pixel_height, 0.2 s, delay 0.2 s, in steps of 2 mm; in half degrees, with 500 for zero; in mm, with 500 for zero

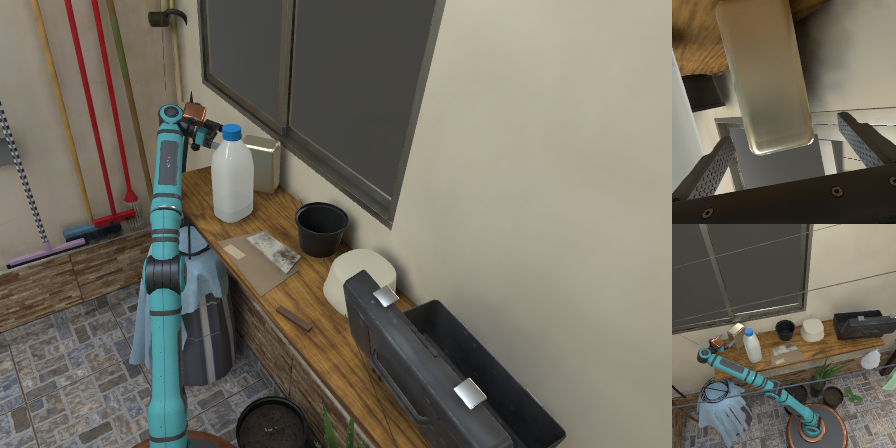R -270 776 1454, 97 23 -9, 9 1 100, 110. Camera 2133, 7 60 80, 99 -11 0

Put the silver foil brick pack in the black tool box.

R237142680500501499500
